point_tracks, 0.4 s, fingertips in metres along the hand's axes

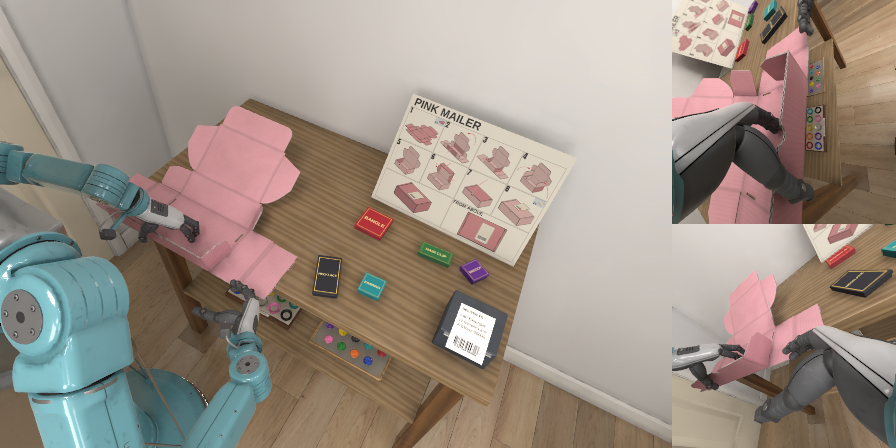R -255 159 879, -84 -29 47, 55 -39 74, 90, tips 15 -6 124, 21 100 125, 4 99 125. L -409 34 995, -28 52 81, -94 3 -34, 96, tips 15 7 123, 21 -100 126, 4 -106 125. Base. Camera 841, 8 -64 -76
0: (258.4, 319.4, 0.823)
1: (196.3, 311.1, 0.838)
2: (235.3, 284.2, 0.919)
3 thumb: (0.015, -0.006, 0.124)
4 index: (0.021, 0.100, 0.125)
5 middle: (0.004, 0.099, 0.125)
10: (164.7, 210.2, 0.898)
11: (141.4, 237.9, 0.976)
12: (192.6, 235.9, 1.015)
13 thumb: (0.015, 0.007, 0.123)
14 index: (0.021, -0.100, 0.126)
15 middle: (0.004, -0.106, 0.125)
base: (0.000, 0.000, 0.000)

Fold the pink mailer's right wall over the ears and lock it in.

0: (256.8, 338.7, 0.846)
1: (194.8, 326.9, 0.853)
2: (235.4, 299.2, 0.941)
3 thumb: (0.015, -0.011, 0.123)
4 index: (0.021, 0.104, 0.124)
5 middle: (0.004, 0.106, 0.125)
10: (165.4, 212.2, 0.906)
11: (143.2, 238.8, 0.982)
12: (188.0, 238.1, 1.020)
13 thumb: (0.015, 0.007, 0.124)
14 index: (0.022, -0.089, 0.128)
15 middle: (0.004, -0.107, 0.125)
